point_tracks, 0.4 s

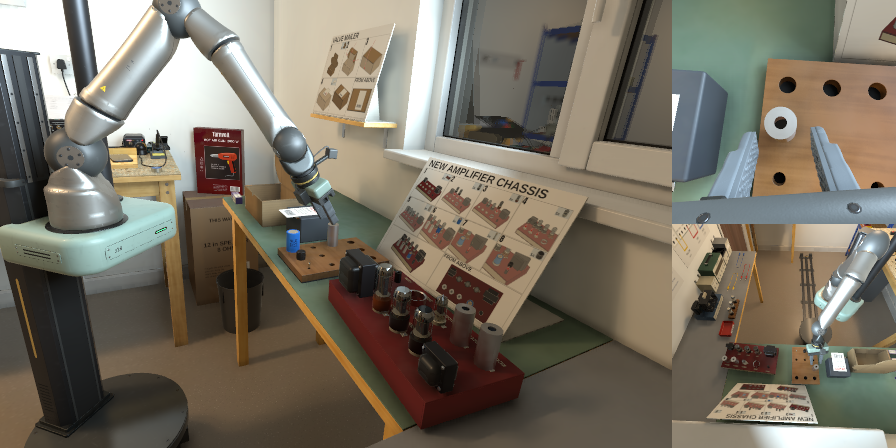R -23 -20 981, 38 72 58, 59 29 -75, 43. Base. Camera 411, 6 -94 -33
0: (307.3, 179.5, 0.911)
1: (319.7, 212.3, 1.004)
2: (333.5, 218.9, 0.957)
base: (0.000, 0.000, 0.000)

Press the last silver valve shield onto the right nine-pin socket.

0: (308.3, 182.2, 0.916)
1: (320.2, 214.5, 1.009)
2: (334.1, 221.2, 0.963)
